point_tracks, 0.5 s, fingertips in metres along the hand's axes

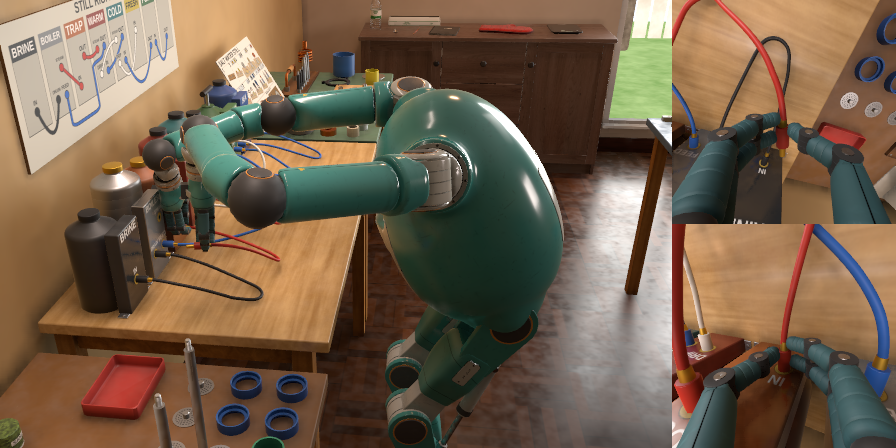R -373 2 1671, 6 65 76, -7 76 -65, 7, tips 0 -12 144, 12 10 146, -12 13 147. L -269 37 1404, -4 90 44, 15 44 -88, 7, tips 0 12 144, 12 -11 146, -12 -14 146. Base. Camera 821, -2 -89 -45
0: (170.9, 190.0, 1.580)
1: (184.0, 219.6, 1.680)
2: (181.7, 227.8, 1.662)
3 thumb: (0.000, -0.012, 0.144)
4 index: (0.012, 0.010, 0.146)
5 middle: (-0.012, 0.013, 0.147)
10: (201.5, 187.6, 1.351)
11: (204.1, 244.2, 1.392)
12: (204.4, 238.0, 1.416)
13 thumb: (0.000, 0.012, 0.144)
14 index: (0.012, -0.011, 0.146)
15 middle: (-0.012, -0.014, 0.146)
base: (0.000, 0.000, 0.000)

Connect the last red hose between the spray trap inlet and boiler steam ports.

0: (171.8, 189.4, 1.580)
1: (184.4, 218.5, 1.681)
2: (181.6, 228.0, 1.661)
3 thumb: (0.000, -0.020, 0.145)
4 index: (0.012, 0.019, 0.146)
5 middle: (-0.012, 0.020, 0.147)
10: (200.3, 188.1, 1.352)
11: (203.2, 243.8, 1.396)
12: (203.4, 239.3, 1.414)
13 thumb: (0.000, -0.010, 0.132)
14 index: (0.012, 0.007, 0.137)
15 middle: (-0.012, 0.004, 0.138)
base: (0.001, 0.000, 0.001)
